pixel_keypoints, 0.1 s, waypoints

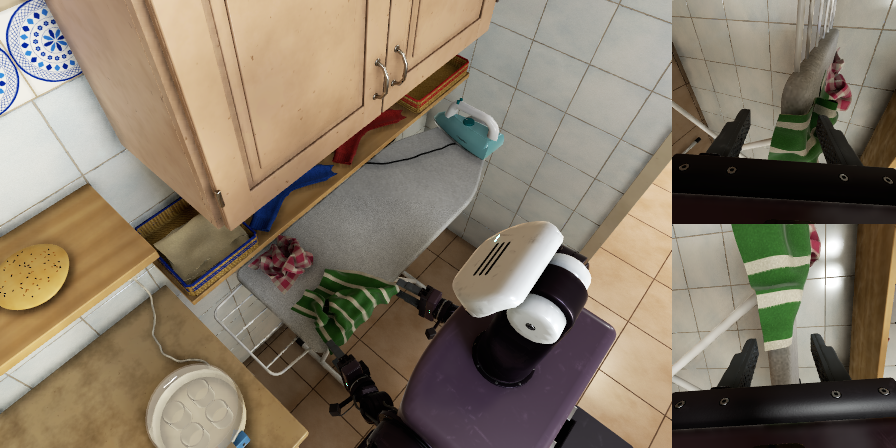R 195 194 1411, -82 -40 41, -9 -62 -78, 56. L -5 361 1309, -50 -43 75, -21 -78 -58, 70. Base. Camera 2140, -2 -58 -81

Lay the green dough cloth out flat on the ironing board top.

R600623501563604501564584501 L521737502495676497501704500 B500500500
